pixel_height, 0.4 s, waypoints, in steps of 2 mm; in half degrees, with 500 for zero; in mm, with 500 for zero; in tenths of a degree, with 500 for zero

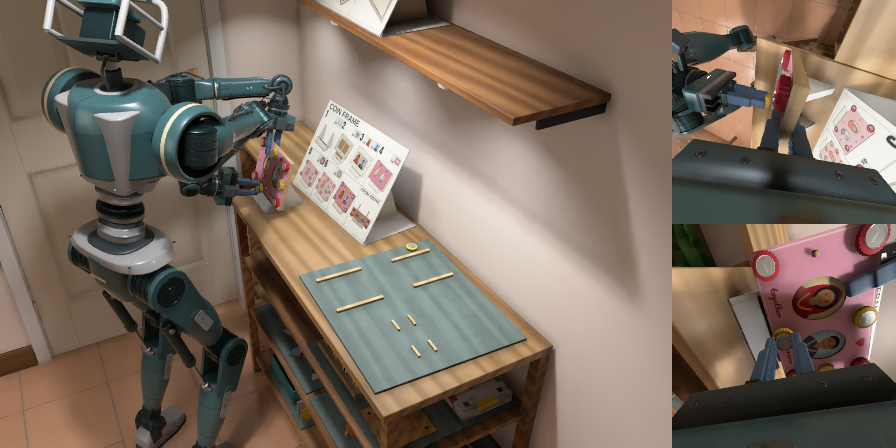R -266 1015 1733, 85 32 41, 29 -95 14, 21. L -215 930 1808, -19 93 -33, 85 32 42, 12. Base. Camera 1879, -1 55 83, 100 1 0

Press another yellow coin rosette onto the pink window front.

R255187430500500500479 L270153470500500500488 B500500500
